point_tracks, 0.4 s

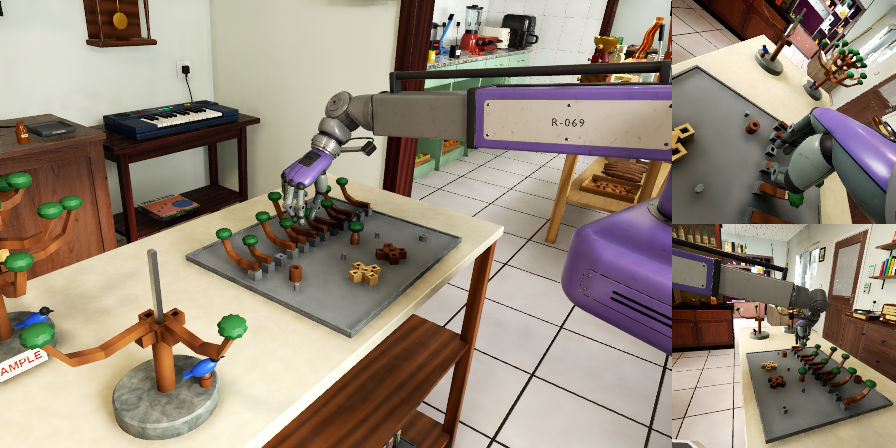R -64 -16 1040, -8 91 42, -69 25 -68, 20, tips 15 30 122, 24 64 123, 6 65 123, -8 31 78, -18 32 70. Base. Camera 531, 5 -91 -42
0: (307.8, 159.2, 0.990)
1: (311.1, 212.7, 1.054)
2: (297.0, 217.3, 1.027)
3: (0.015, 0.030, 0.122)
4: (0.024, 0.064, 0.123)
5: (0.006, 0.065, 0.123)
6: (-0.008, 0.031, 0.078)
7: (-0.018, 0.032, 0.070)
base: (0.000, 0.000, 0.000)

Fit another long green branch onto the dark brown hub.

0: (314.8, 167.5, 1.069)
1: (317.0, 217.5, 1.130)
2: (305.8, 222.2, 1.100)
3: (0.015, 0.031, 0.122)
6: (-0.009, 0.031, 0.078)
7: (-0.017, 0.032, 0.071)
